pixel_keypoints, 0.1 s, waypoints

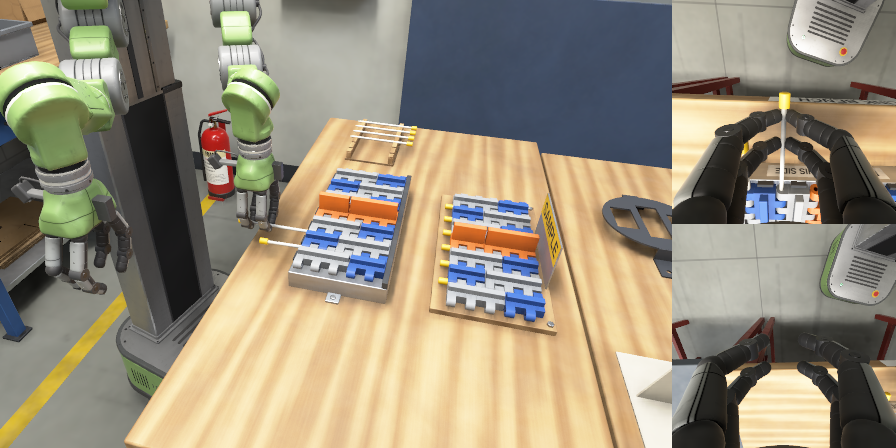R -343 70 684, -3 82 58, 24 -55 80, 31, tips 19 -24 147, 18 24 147, -18 23 147, -18 -24 146. L -148 -6 927, -3 81 58, 22 -56 80, 2, tips 19 8 146, 18 -9 146, -18 -9 147, -18 8 147. Base. Camera 1434, 3 -82 -58

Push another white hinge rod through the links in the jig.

R240466500254587503274556497i500499500m500500500r500501500 L439418494442495492440502497t500495498i500507497m500508496r500492497 B500500500
